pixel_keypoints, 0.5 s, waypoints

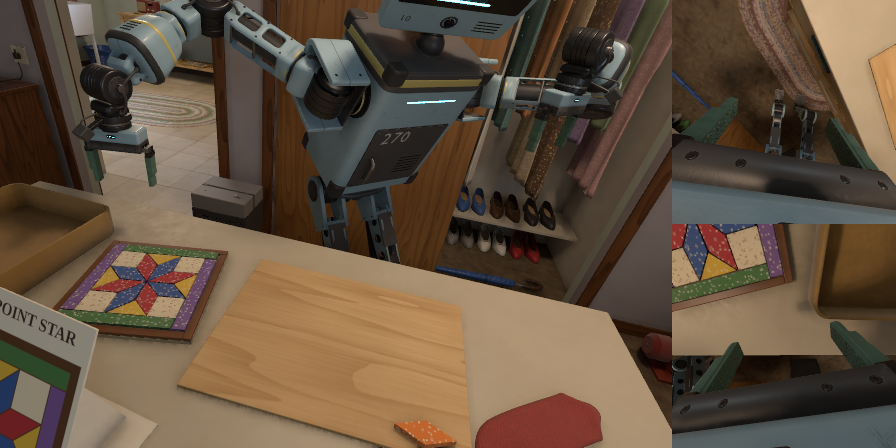R -486 -107 868, -11 84 53, -99 -10 -6, 110. L 495 -189 883, -11 84 52, -85 19 -49, 110. Base. Camera 1362, 11 -84 -53

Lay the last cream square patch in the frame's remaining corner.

R280351502319432502262423502 L730301500 B500500500
